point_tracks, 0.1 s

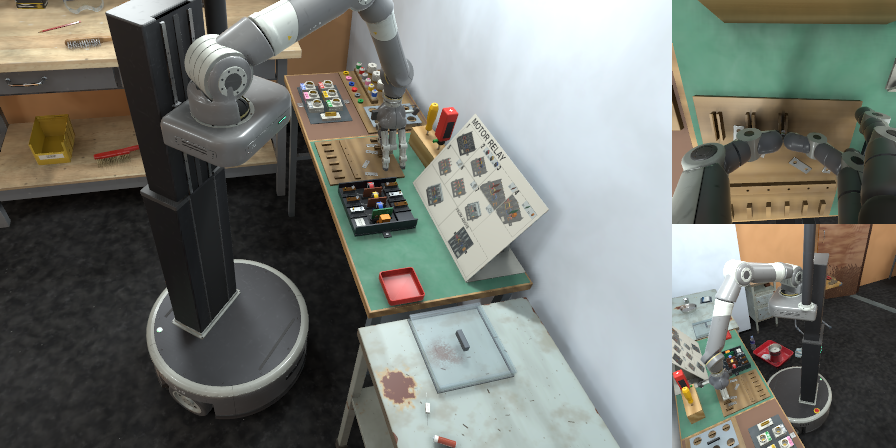R 170 -261 1717, -7 74 67, 26 66 -71, 1, tips 0 -14 159, 30 95 176, 0 10 160, -30 95 176. Base. Camera 1081, 9 -69 -72
0: (388.8, 117.2, 1.637)
1: (383.0, 146.1, 1.724)
2: (385.0, 149.4, 1.710)
3: (0.000, -0.014, 0.159)
4: (0.030, 0.095, 0.176)
5: (0.000, 0.010, 0.160)
6: (-0.030, 0.095, 0.176)
base: (0.000, 0.000, 0.000)

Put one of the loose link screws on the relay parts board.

0: (388.8, 117.4, 1.636)
1: (383.1, 146.3, 1.724)
2: (385.0, 149.6, 1.710)
3: (0.000, -0.005, 0.153)
4: (0.030, 0.095, 0.177)
5: (0.000, -0.002, 0.152)
base: (0.000, 0.000, 0.001)
